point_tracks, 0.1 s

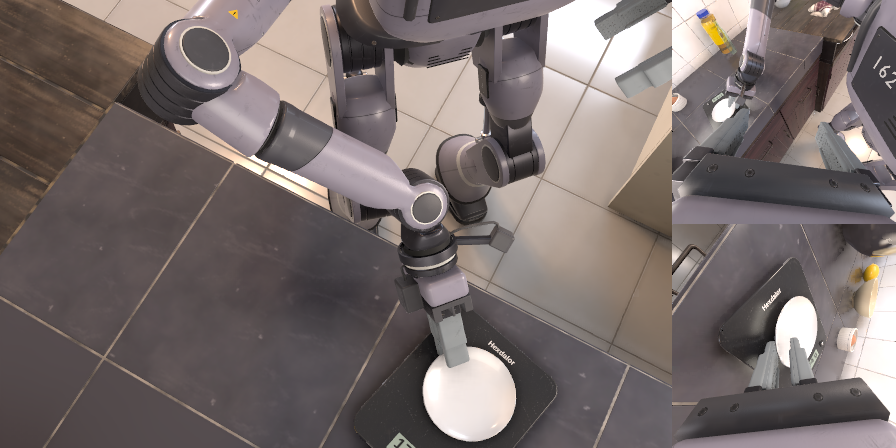R 144 156 965, 26 89 39, 24 33 -91, 19. L 315 -190 861, -76 42 49, 0 -76 65, 94. Camera 1001, 0 -37 -93
0: (430.8, 265.1, 0.919)
1: (444.8, 340.9, 0.983)
2: (456.9, 356.0, 0.947)
10: (728.0, -9.3, 0.802)
11: (607.1, 21.9, 0.898)
12: (631.5, 84.9, 0.824)

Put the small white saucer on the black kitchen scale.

0: (431.0, 265.5, 0.918)
1: (444.9, 341.1, 0.983)
2: (456.9, 356.2, 0.947)
10: (728.1, -9.3, 0.802)
11: (607.2, 22.0, 0.898)
12: (631.6, 85.0, 0.824)
